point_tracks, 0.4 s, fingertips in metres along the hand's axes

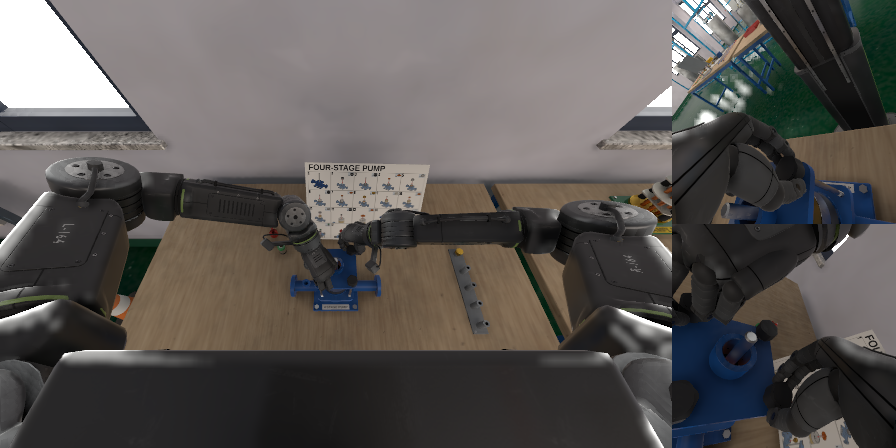R 43 71 620, 2 55 83, -80 -49 34, 21, tips 9 23 104, 20 56 105, 5 57 105, -8 34 50, -18 33 45. L -44 142 576, 0 53 85, -60 -68 42, 21, tips 15 -24 104, 20 -58 105, 5 -57 105, -8 -34 49, -18 -33 44. Base. Head 0 57. Camera 1589, 0 -54 -84
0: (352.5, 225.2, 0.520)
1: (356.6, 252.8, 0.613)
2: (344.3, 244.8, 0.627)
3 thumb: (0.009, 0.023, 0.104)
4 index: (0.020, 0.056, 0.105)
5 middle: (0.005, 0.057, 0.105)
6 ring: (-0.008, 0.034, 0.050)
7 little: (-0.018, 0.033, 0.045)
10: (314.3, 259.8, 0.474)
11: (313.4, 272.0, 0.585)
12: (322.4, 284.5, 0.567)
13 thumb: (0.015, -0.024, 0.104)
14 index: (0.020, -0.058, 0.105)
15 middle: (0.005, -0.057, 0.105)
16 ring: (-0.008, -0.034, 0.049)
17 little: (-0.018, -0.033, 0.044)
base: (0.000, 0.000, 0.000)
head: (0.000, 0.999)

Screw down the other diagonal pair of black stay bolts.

0: (352.5, 226.2, 0.518)
1: (357.3, 252.0, 0.614)
2: (342.8, 246.3, 0.624)
3 thumb: (0.007, 0.021, 0.104)
4 index: (0.020, 0.058, 0.105)
5 middle: (0.004, 0.057, 0.105)
10: (314.7, 259.6, 0.473)
11: (312.0, 273.1, 0.582)
12: (324.5, 283.6, 0.567)
13 thumb: (0.016, -0.023, 0.104)
14 index: (0.020, -0.060, 0.105)
15 middle: (0.005, -0.058, 0.105)
16 ring: (-0.008, -0.034, 0.050)
17 little: (-0.018, -0.034, 0.045)
